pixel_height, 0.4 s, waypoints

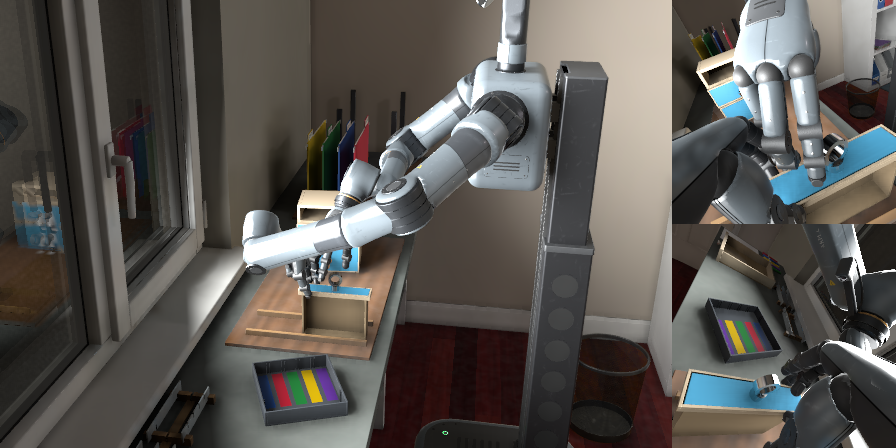R -1 801 1722, -4 100 -5, -64 -6 -76, 76, tips 17 3 125, 29 105 124, 6 88 125, -13 40 67. L -56 837 1697, 33 94 -6, -19 1 -98, 35, tips 17 -21 123, 26 -73 124, 6 -72 124, -14 -43 57. Base. Camera 967, 0 37 93, 100 -1 0

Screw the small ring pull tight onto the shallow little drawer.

R338271166501500499487t500506499i500499501m500491500r500500499 L309286129500500500485t504463487i498519495m500518494r500500500 B500500500
